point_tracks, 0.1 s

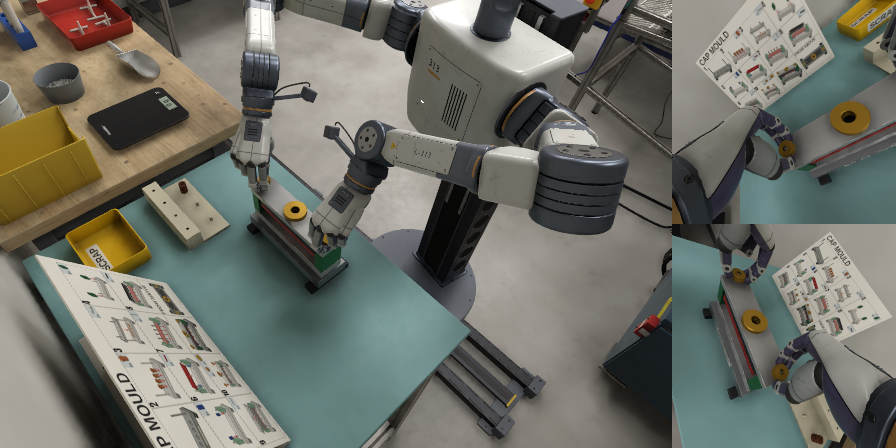R -157 -97 965, -4 61 79, -14 78 -61, 21, tips 14 28 124, 24 64 125, 6 63 125, -10 41 59, -21 40 53. L -14 30 877, -4 61 79, 70 -55 46, 20, tips 15 -27 124, 24 -63 126, 6 -63 125, -10 -41 59, -21 -40 53. Base. Camera 1709, 5 -61 -79
0: (257.0, 135.7, 0.869)
1: (264.5, 171.3, 0.977)
2: (260.1, 184.9, 0.952)
3: (0.014, 0.028, 0.124)
4: (0.024, 0.064, 0.125)
5: (0.006, 0.063, 0.125)
6: (-0.010, 0.041, 0.059)
7: (-0.021, 0.040, 0.053)
10: (329.7, 198.7, 0.782)
11: (334.9, 232.7, 0.887)
12: (320.5, 244.2, 0.868)
13: (0.015, -0.027, 0.124)
14: (0.024, -0.063, 0.126)
15: (0.006, -0.063, 0.125)
16: (-0.010, -0.041, 0.059)
17: (-0.021, -0.040, 0.053)
base: (0.000, 0.000, 0.000)

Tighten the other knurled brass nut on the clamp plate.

0: (257.0, 135.9, 0.869)
1: (265.8, 174.6, 0.971)
2: (258.7, 182.1, 0.957)
3: (0.017, 0.041, 0.121)
4: (0.023, 0.058, 0.124)
5: (0.006, 0.058, 0.123)
6: (-0.010, 0.041, 0.057)
7: (-0.021, 0.041, 0.052)
10: (330.3, 198.3, 0.783)
11: (333.7, 236.1, 0.881)
12: (322.0, 239.9, 0.874)
13: (0.016, -0.037, 0.122)
14: (0.023, -0.056, 0.124)
15: (0.006, -0.059, 0.123)
16: (-0.010, -0.041, 0.057)
17: (-0.021, -0.040, 0.052)
